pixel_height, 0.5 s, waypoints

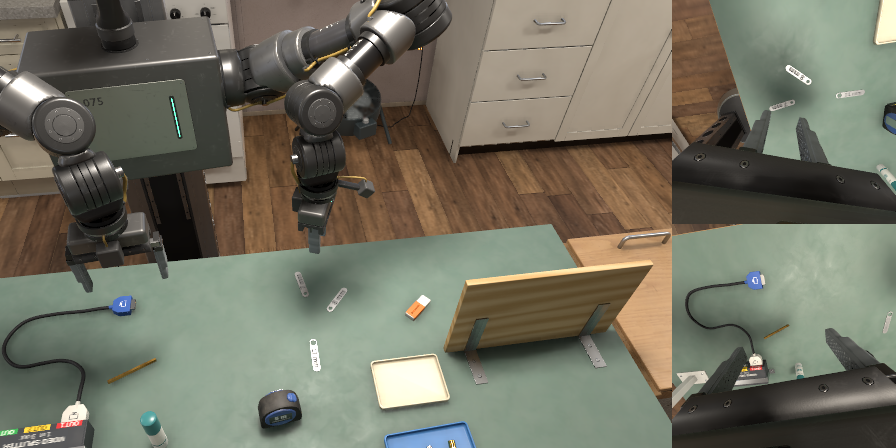R -326 712 555, 0 100 0, 97 0 26, 110. L -11 764 698, 0 100 0, -21 0 -98, 37. Base. Camera 917, 2 72 69, 100 -3 0

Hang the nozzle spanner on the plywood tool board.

R125276205 L304259089500589500500 B500500500
